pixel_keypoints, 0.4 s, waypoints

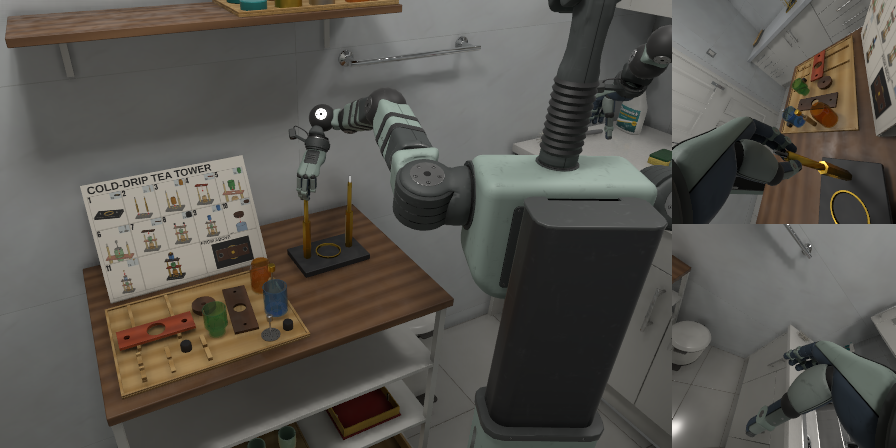R 610 -224 1243, 0 86 52, 1 -52 86, 81, tips 13 -10 103, 18 89 104, 3 90 105, -11 90 102. L -77 -77 1398, -2 86 51, 28 -49 83, 8, tips 13 -29 104, 20 -49 105, 5 -50 105, -8 -34 55. Base. Camera 879, 0 -85 -52

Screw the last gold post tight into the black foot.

R776277499770367500752343500 L469391499473453494466456505t500490497i500504498m500503498r500500496 B500500500
